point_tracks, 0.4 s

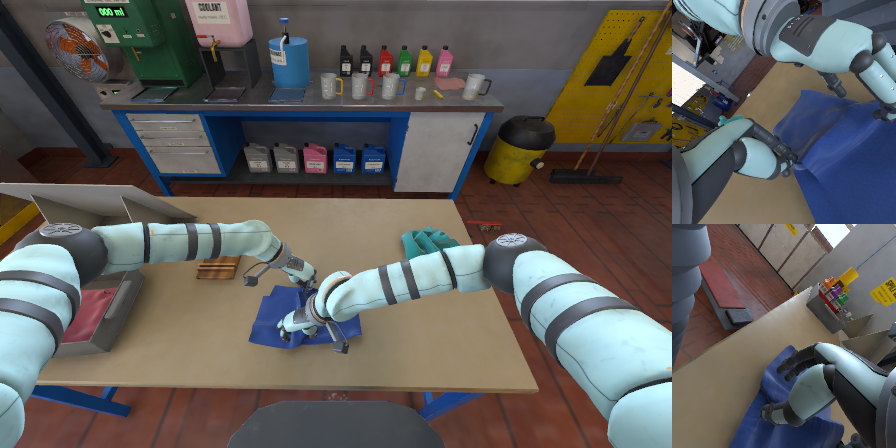R -85 264 602, 0 69 72, -100 -2 2, 44, tips 11 11 104, 20 67 107, 3 68 106. L -82 168 674, 0 69 72, -100 -5 5, 0, tips 12 -44 101, 19 -45 106, 4 -34 99. Base. Head 0 45. Camera 1504, 0 -69 -72
0: (292.8, 312.7, 0.515)
1: (312.3, 335.2, 0.601)
2: (285.4, 334.4, 0.602)
3: (0.011, 0.011, 0.104)
4: (0.020, 0.067, 0.107)
5: (0.003, 0.068, 0.106)
10: (299.2, 259.8, 0.587)
11: (300.2, 286.2, 0.675)
12: (307.7, 286.6, 0.674)
13: (0.012, -0.044, 0.101)
14: (0.019, -0.045, 0.106)
15: (0.004, -0.034, 0.099)
base: (0.000, 0.000, 0.000)
head: (0.002, 0.785)

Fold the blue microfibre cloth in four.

0: (293.2, 314.0, 0.522)
1: (313.7, 336.2, 0.608)
2: (284.6, 335.2, 0.609)
3: (0.013, 0.008, 0.104)
4: (0.018, 0.071, 0.106)
5: (0.003, 0.071, 0.106)
13: (0.018, -0.070, 0.082)
14: (0.015, -0.018, 0.091)
15: (0.004, -0.032, 0.099)
